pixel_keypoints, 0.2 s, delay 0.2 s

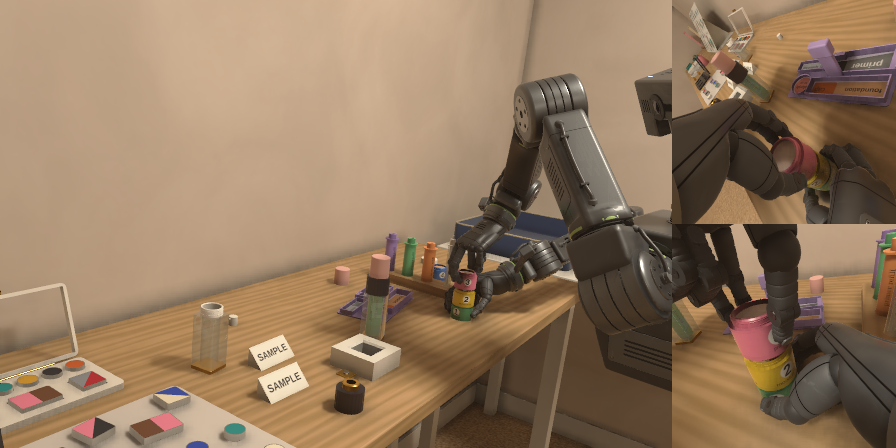R 253 172 1275, -49 70 -52, -83 -20 52, 35, tips 13 16 104, 20 64 105, 5 64 105, -8 36 47, -18 35 43. L 257 103 1259, -9 97 22, 84 -4 54, 34, tips 13 -16 105, 21 -63 105, 5 -63 105, -9 -35 47, -18 -35 43. Base. Camera 432, 10 -97 -21

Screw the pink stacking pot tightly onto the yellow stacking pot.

R647562501634632504615624498t500531489i499485497m500484495r500500500l501499501 L638493501639581491619580511t503467488i497519495m500517494r500500500l500500500 B500500500
